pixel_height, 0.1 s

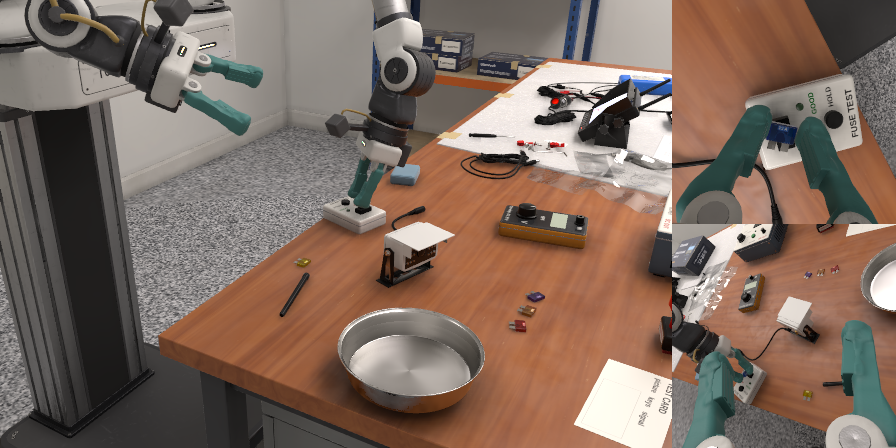R -98 186 707, 90 42 9, -7 35 -94, 72. L 39 393 935, -33 94 -8, -25 0 97, 18. Camera 449, 0 43 90, 100 0 0

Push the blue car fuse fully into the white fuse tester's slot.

R244097263500500500500 L358196051500500500499
